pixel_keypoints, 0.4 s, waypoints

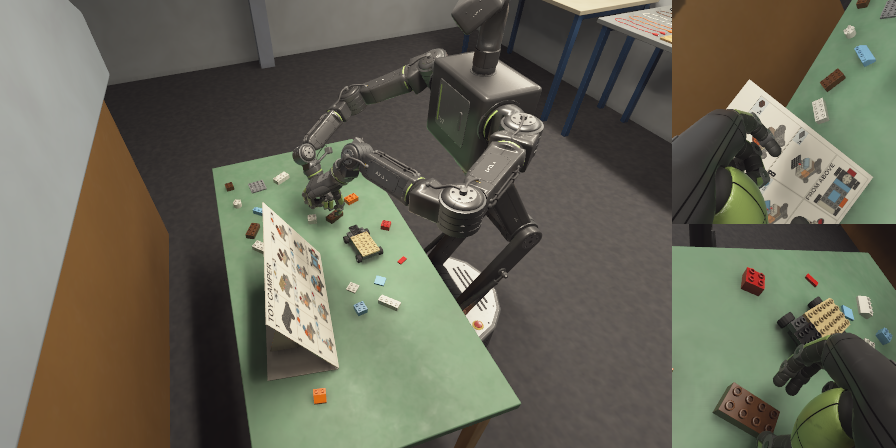R -14 -58 1465, 4 72 69, 73 45 -51, 42, tips 15 18 125, 23 75 125, 6 75 125, -10 40 66, -21 39 60. L -35 -49 1153, 5 72 69, 97 12 -20, 40, tips 15 -9 115, 15 -85 117, 7 -44 74, -10 -40 66, -21 -39 60. Base. Camera 1773, -5 -72 -69

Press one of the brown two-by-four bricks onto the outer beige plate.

R496441512493474510503484513t500499500i500500500m500500500r500500499l500500500 L484423500498475499476471501t500500500i500500500m500500499r500500500l499500499 B500500500
